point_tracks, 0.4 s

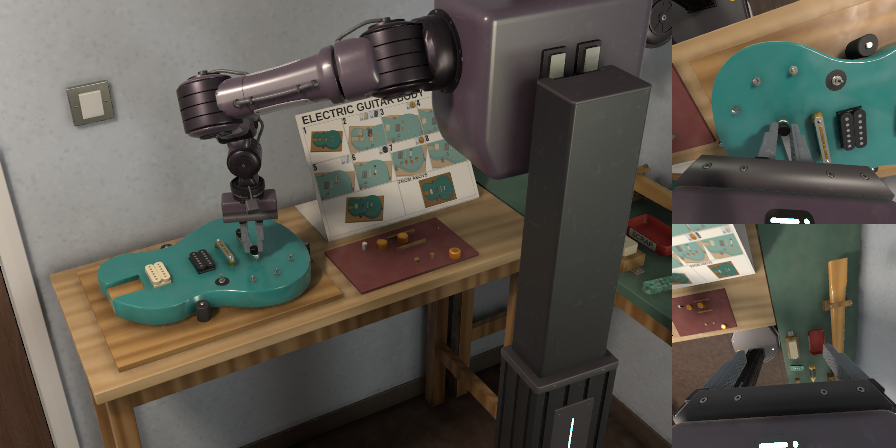R 509 -351 1748, 3 85 52, 93 -22 30, 110. L -173 45 1742, 3 85 52, -99 8 -8, 17. Base. Camera 1045, -3 -85 -52
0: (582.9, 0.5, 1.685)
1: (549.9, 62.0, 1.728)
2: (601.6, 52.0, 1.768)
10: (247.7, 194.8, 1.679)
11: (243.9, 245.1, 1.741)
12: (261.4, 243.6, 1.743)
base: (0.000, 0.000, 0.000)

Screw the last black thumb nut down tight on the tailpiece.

0: (583.0, 0.6, 1.685)
1: (549.9, 62.0, 1.728)
2: (601.6, 52.0, 1.768)
10: (248.1, 194.9, 1.678)
11: (250.0, 242.6, 1.748)
12: (256.1, 246.1, 1.735)
